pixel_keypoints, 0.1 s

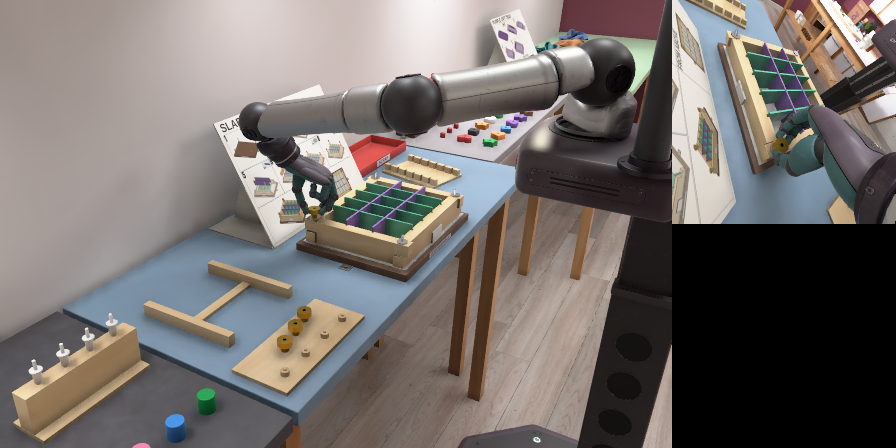R -49 -34 1396, -1 89 45, 98 -9 20, 18, tips 15 31 124, 24 65 125, 6 63 125, -10 43 56, -22 42 51. Base. Camera 1524, 1 -90 -44

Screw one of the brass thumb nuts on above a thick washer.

R477397502472474505482475497t504518494i498489497m500491497r500500500l501499500 B500500500
